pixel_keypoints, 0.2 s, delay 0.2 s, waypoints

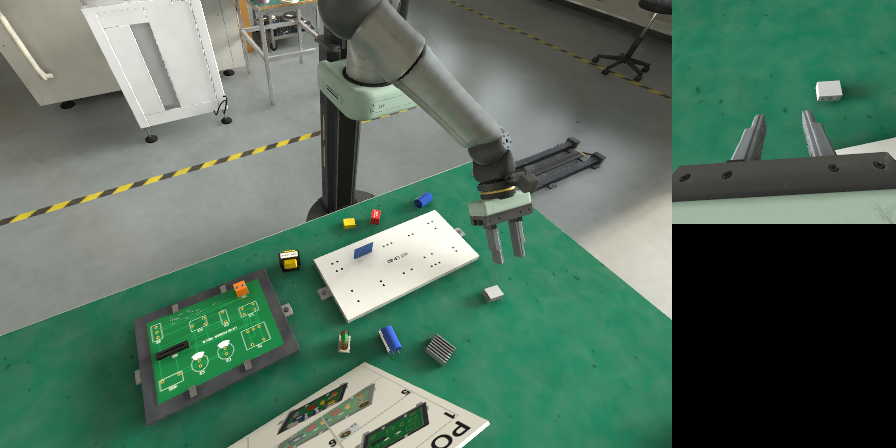R 351 61 663, 23 97 11, -94 25 -22, 41. Camera 578, 2 -65 -76

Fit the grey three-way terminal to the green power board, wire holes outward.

R660458477683539480658551480
